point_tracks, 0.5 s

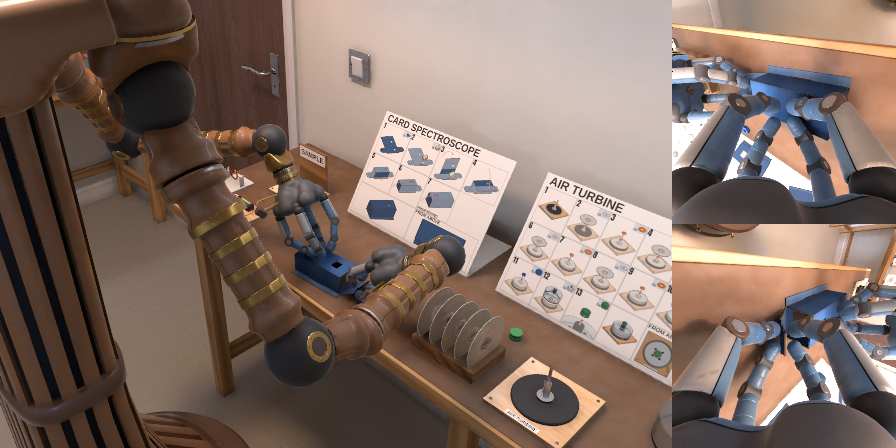R 61 142 1525, -54 28 79, 14 -90 41, 21, tips 0 -21 179, 21 0 179, 0 20 179, -20 0 179. L -36 60 1581, 42 90 10, -90 41 13, 20, tips 0 19 177, 20 0 179, 0 -21 179, -19 1 178. Base. Camera 978, -1 -84 -54
0: (393.3, 272.9, 1.430)
1: (360.3, 292.7, 1.516)
2: (362.5, 275.9, 1.534)
3: (0.000, -0.021, 0.179)
4: (0.021, 0.000, 0.179)
5: (0.000, 0.020, 0.179)
6: (-0.020, 0.000, 0.179)
10: (298.6, 202.7, 1.569)
11: (312.7, 251.2, 1.584)
12: (327.5, 244.5, 1.579)
13: (0.000, 0.019, 0.177)
14: (0.020, 0.000, 0.179)
15: (0.000, -0.021, 0.179)
16: (-0.019, 0.001, 0.178)
base: (0.000, 0.000, 0.000)

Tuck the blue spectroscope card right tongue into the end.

0: (388.4, 264.7, 1.432)
1: (353.0, 280.3, 1.519)
2: (356.1, 263.5, 1.533)
6: (-0.019, 0.001, 0.179)
10: (299.1, 207.8, 1.576)
11: (307.5, 258.4, 1.593)
12: (332.9, 247.3, 1.584)
13: (0.000, 0.047, 0.187)
14: (0.021, 0.000, 0.179)
16: (-0.056, 0.000, 0.189)
